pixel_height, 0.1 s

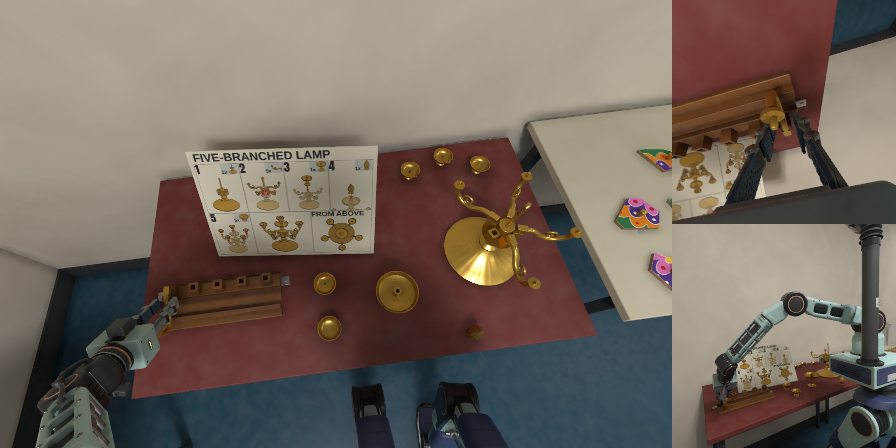R -440 748 143, -8 76 65, -99 -1 -12, 32. Base. Camera 814, -4 90 43, 100 4 0

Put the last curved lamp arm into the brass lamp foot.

R162305063500500500500
